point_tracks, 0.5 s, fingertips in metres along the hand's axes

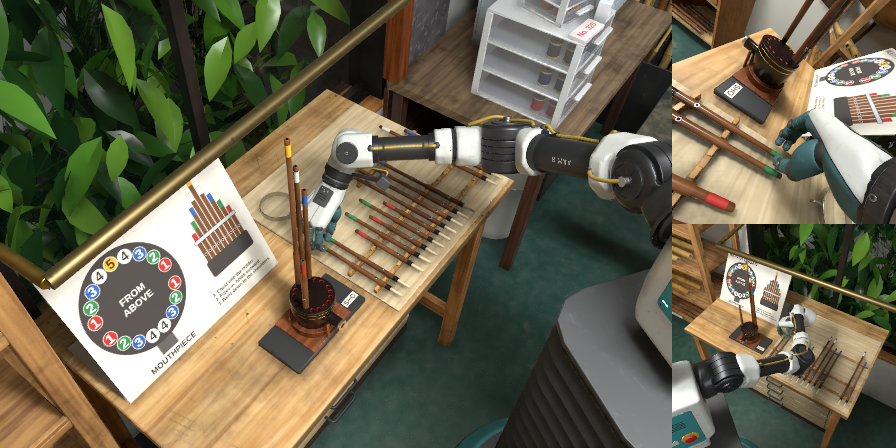R -28 37 1400, -3 67 74, -61 57 -54, 14, tips 15 32 124, 24 61 125, 6 62 126, -10 40 66, -22 39 59. Base. Camera 1136, 0 -65 -76
0: (323.2, 202.0, 1.311)
1: (327.3, 235.5, 1.409)
2: (317.6, 244.6, 1.391)
3 thumb: (0.015, 0.032, 0.124)
4 index: (0.024, 0.061, 0.125)
5 middle: (0.006, 0.062, 0.126)
6 ring: (-0.010, 0.040, 0.066)
7 little: (-0.022, 0.039, 0.059)
base: (0.000, 0.000, 0.000)

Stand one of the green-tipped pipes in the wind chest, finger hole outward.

0: (323.0, 207.3, 1.323)
1: (327.1, 239.9, 1.421)
2: (317.4, 249.1, 1.403)
5 middle: (0.006, 0.061, 0.126)
base: (0.000, 0.000, 0.001)
